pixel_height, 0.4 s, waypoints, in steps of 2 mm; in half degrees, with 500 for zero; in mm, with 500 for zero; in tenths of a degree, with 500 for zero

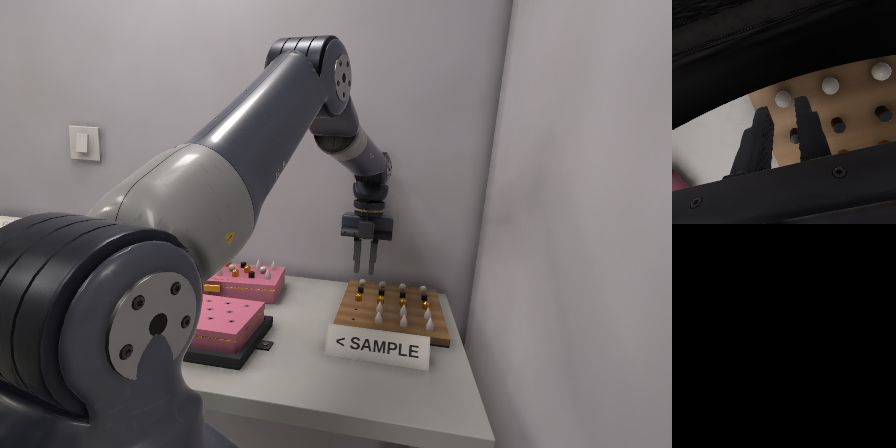R 80 254 810, 0 100 1, 99 0 -17, 21. Base. Camera 1174, 1 19 98, 100 -6 0

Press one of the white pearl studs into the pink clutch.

R362272453500500500500 B500500500
